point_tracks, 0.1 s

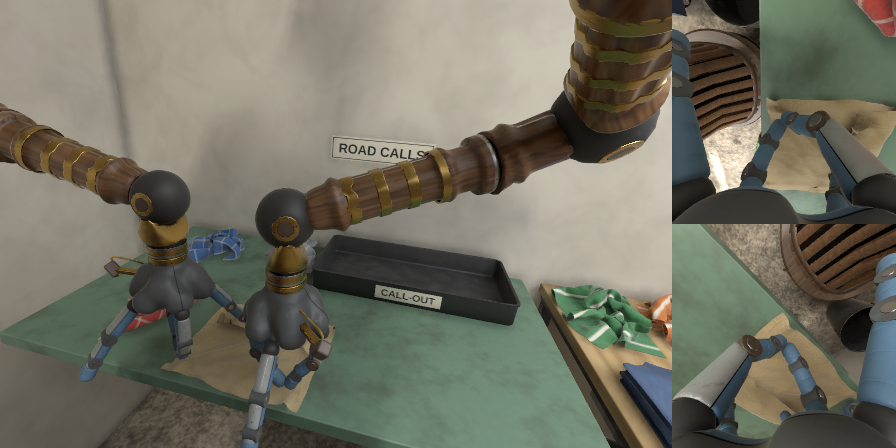R -84 255 554, -6 93 36, -97 -13 18, 0, tips 0 -8 179, 135 0 166, 0 8 179, -134 0 167. L -282 222 606, -6 93 36, -58 -33 75, 0, tips 0 7 179, 136 0 165, 0 -9 179, -132 0 169. Base. Camera 485, 6 -93 -36
0: (284.9, 316.7, 0.511)
1: (290.3, 378.0, 0.552)
2: (278.9, 375.4, 0.556)
3: (0.000, -0.008, 0.179)
4: (0.135, 0.000, 0.166)
5: (0.000, 0.008, 0.179)
6: (-0.134, 0.000, 0.167)
10: (172.4, 288.6, 0.563)
11: (178.7, 342.1, 0.614)
12: (181.3, 348.7, 0.599)
13: (0.000, 0.007, 0.179)
14: (0.136, 0.000, 0.165)
15: (0.000, -0.009, 0.179)
16: (-0.132, 0.000, 0.169)
base: (0.000, 0.000, 0.000)

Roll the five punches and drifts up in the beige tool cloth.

0: (284.7, 317.1, 0.510)
1: (293.3, 379.1, 0.551)
2: (275.6, 375.0, 0.557)
3: (0.000, -0.020, 0.180)
4: (0.143, 0.000, 0.161)
5: (0.000, 0.020, 0.179)
6: (-0.142, 0.000, 0.161)
10: (172.5, 289.1, 0.562)
11: (177.7, 341.1, 0.616)
12: (182.6, 351.0, 0.594)
13: (0.000, 0.020, 0.179)
14: (0.142, 0.000, 0.161)
15: (0.000, -0.020, 0.178)
16: (-0.141, 0.000, 0.162)
